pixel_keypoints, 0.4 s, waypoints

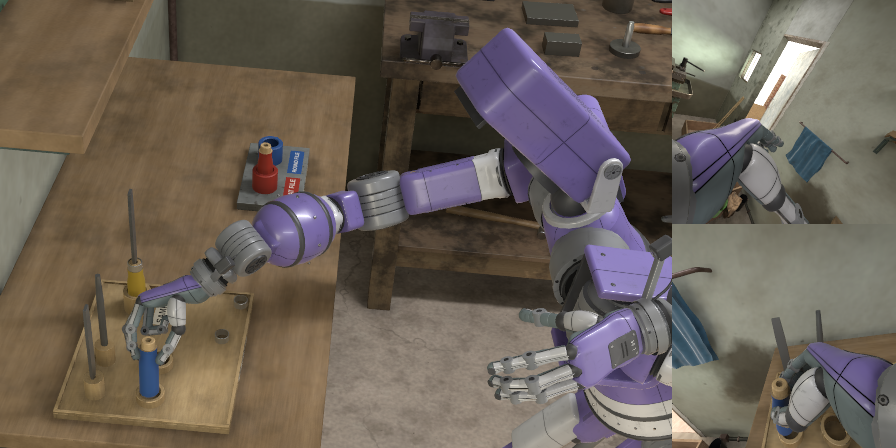R -294 203 1632, -23 97 -11, -97 -21 15, 22, tips 15 27 124, 23 63 125, 6 64 125, -10 41 61. L 206 137 1203, -87 3 50, 42 -48 77, 96, tips 15 12 123, 21 -106 124, 4 -106 125, -13 -107 122. Base. Camera 1291, 6 -79 -61

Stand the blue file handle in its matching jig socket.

R346505501332618502316611502t502516496i499492497m501494498r500501496 L780680500 B500500500
